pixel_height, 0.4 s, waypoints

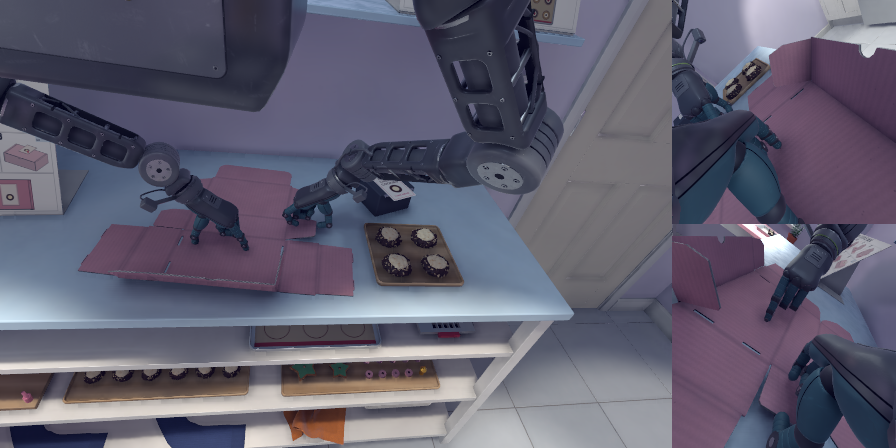R 10 600 691, 2 100 1, -100 2 2, 26, tips 15 19 106, 16 77 107, 6 44 74, -10 40 66. L -183 610 619, 2 100 6, -100 2 4, 72, tips 15 14 122, 16 -102 125, 6 -44 74, -10 -40 66. Base. Camera 624, 8 64 76, 99 -13 0

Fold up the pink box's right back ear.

R308232009501500526503t501498501i500500500m500500500r500500500 L219246004500502500486t498493501i500510502m500500501r500500500 B500500500
